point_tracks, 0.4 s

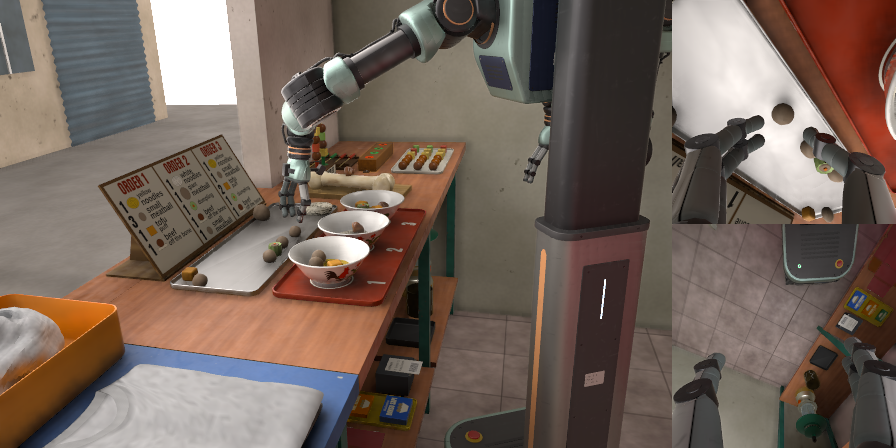R 633 -145 1699, 6 94 33, -97 12 -19, 126, tips 0 -75 146, 12 74 147, -12 74 147. L -109 -27 1515, -9 97 24, 53 26 -81, 42, tips 0 30 145, 12 -29 147, -12 -29 147. Base. Camera 1380, -5 -94 -33
0: (553.2, 133.2, 1.659)
1: (572.7, 171.1, 1.713)
2: (527.7, 176.4, 1.685)
3: (0.000, -0.075, 0.146)
4: (0.012, 0.074, 0.147)
5: (-0.012, 0.074, 0.147)
10: (297.0, 167.5, 1.486)
11: (299.2, 215.7, 1.490)
12: (287.9, 210.0, 1.540)
13: (0.000, 0.030, 0.145)
14: (0.012, -0.029, 0.147)
15: (-0.012, -0.029, 0.147)
base: (0.000, 0.000, 0.000)

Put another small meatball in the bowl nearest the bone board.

0: (553.2, 133.1, 1.659)
1: (572.6, 171.1, 1.713)
2: (527.6, 176.4, 1.685)
10: (297.9, 178.5, 1.496)
11: (300.0, 226.2, 1.500)
12: (288.8, 220.3, 1.550)
14: (0.012, -0.030, 0.147)
